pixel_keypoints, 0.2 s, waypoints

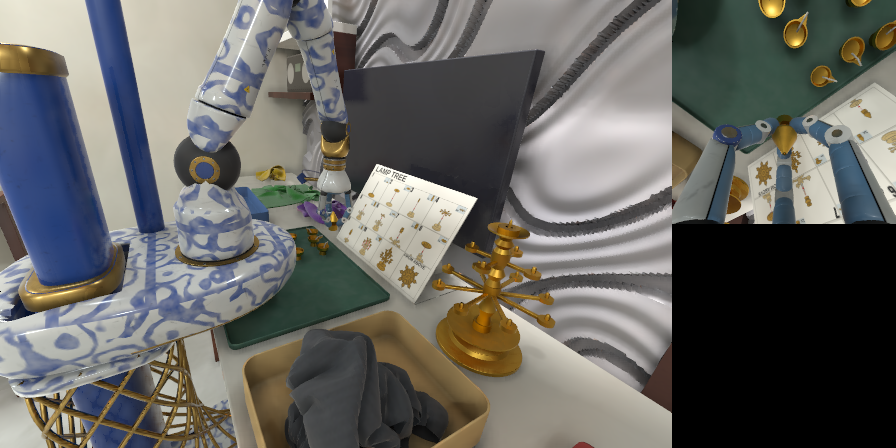R -9 -9 849, -3 92 40, 67 -27 69, 16, tips 0 -15 146, 14 8 146, -15 9 146. Base. Camera 1255, 4 -92 -39

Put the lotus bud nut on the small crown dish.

R514423445510491451514487443t500515493i482490489m518490489 B500500500
